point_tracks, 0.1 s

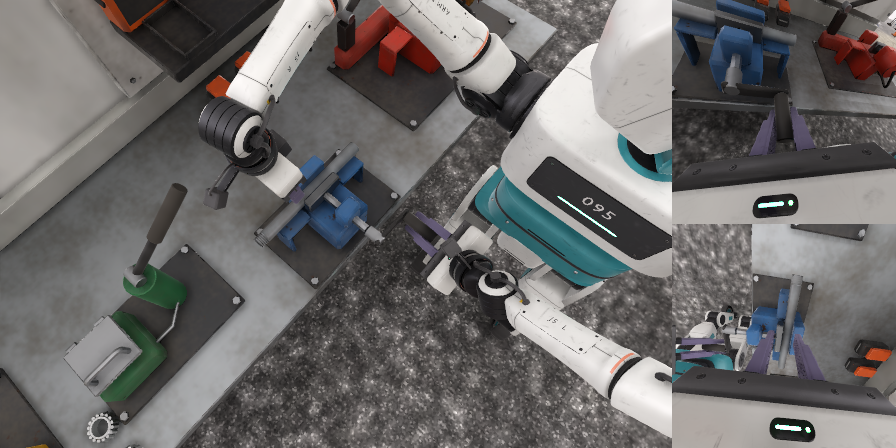R -87 -65 773, 16 20 97, -74 -62 25, 36. L 170 1 897, -34 -43 83, 60 -78 -16, 24. Camera 944, -3 -34 -94
0: (265.9, 164.9, 0.657)
1: (298.0, 196.6, 0.766)
2: (275.8, 177.8, 0.780)
10: (448.6, 251.3, 0.797)
11: (422.9, 215.1, 0.893)
12: (409.7, 231.5, 0.900)

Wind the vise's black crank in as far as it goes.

0: (265.4, 165.4, 0.657)
1: (297.6, 196.9, 0.766)
2: (275.4, 178.2, 0.780)
10: (441.3, 260.9, 0.828)
11: (416.5, 225.8, 0.925)
12: (405.2, 240.2, 0.932)
